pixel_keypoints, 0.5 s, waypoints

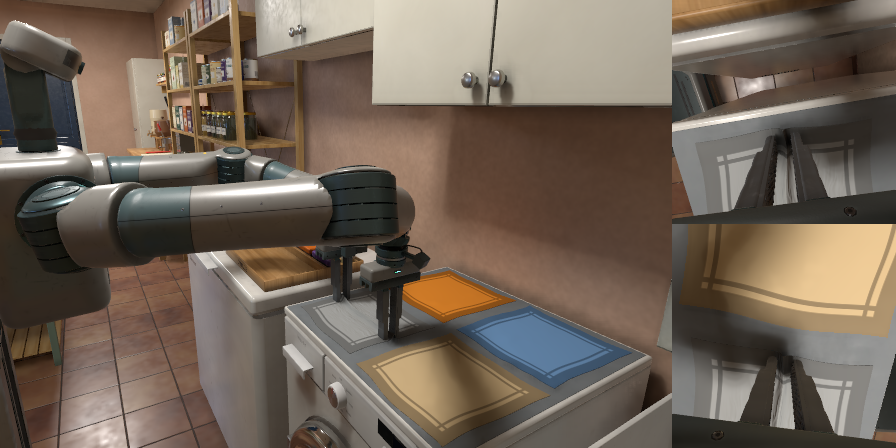R 117 240 965, 0 96 27, -87 13 -47, 19. L 14 189 1146, 0 96 27, 88 -13 46, 18. Base. Camera 505, 0 -96 -27

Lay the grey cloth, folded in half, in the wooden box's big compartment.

R553586501557658499545663502 L505543501510604499499608502 B500500500
